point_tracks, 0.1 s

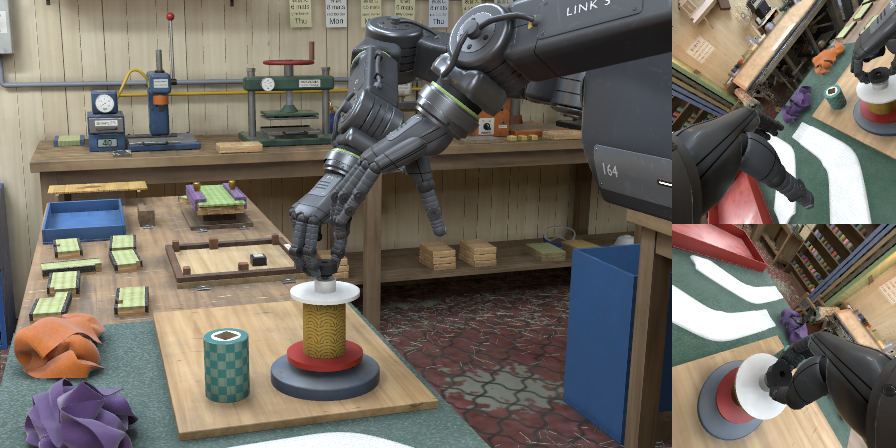R -15 54 1086, 1 97 23, -74 16 -65, 24, tips 11 23 104, 21 60 105, 5 58 105, -8 34 51, -18 34 46. L 55 3 856, 0 97 22, 100 0 -2, 81, tips 13 10 103, 18 -89 104, 3 -90 105, -11 -90 102, -24 -88 86. Base. Camera 459, 0 -97 -22
0: (322.1, 172.8, 1.058)
1: (336.1, 261.5, 1.100)
2: (310.8, 268.2, 1.071)
3: (0.011, 0.023, 0.104)
4: (0.021, 0.060, 0.105)
5: (0.005, 0.058, 0.105)
6: (-0.008, 0.034, 0.051)
7: (-0.018, 0.034, 0.046)
10: (390.8, 106.7, 0.829)
11: (438.9, 225.7, 0.855)
12: (339.7, 225.3, 0.857)
13: (0.013, 0.010, 0.103)
14: (0.018, -0.089, 0.104)
15: (0.003, -0.090, 0.105)
16: (-0.011, -0.090, 0.102)
17: (-0.024, -0.088, 0.086)
base: (0.000, 0.000, 0.000)

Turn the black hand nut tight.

0: (324.2, 172.7, 1.056)
1: (335.5, 264.4, 1.086)
2: (313.1, 265.5, 1.081)
3: (0.016, 0.037, 0.100)
4: (0.019, 0.050, 0.103)
5: (0.005, 0.050, 0.103)
6: (-0.008, 0.034, 0.049)
7: (-0.018, 0.034, 0.044)
10: (391.7, 106.3, 0.829)
11: (439.6, 225.4, 0.855)
12: (340.4, 224.8, 0.857)
